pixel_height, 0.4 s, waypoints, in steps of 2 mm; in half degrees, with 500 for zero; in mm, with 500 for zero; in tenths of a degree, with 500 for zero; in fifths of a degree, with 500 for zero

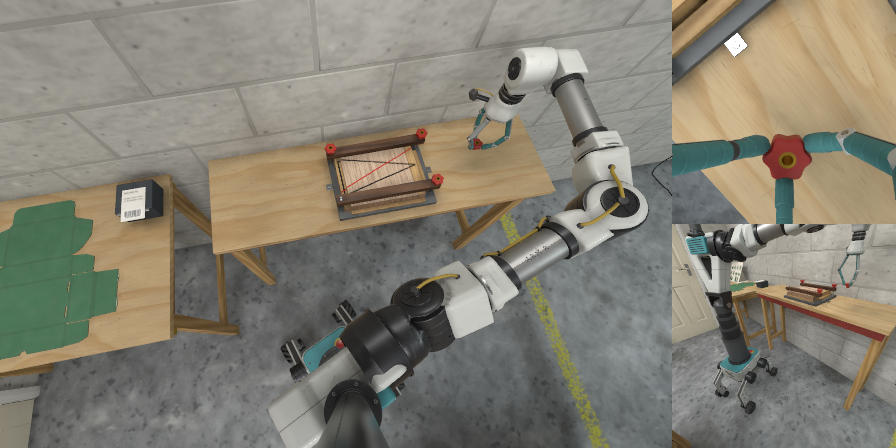R 434 828 584, 0 100 1, 83 0 56, 30, tips 0 -20 197, 19 12 199, -18 11 199. Base. Head -34 69. Camera 1787, -1 93 36, 100 1 0

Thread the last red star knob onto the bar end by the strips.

R444153482500445501485t500526491i461473480m541481480 B500500500
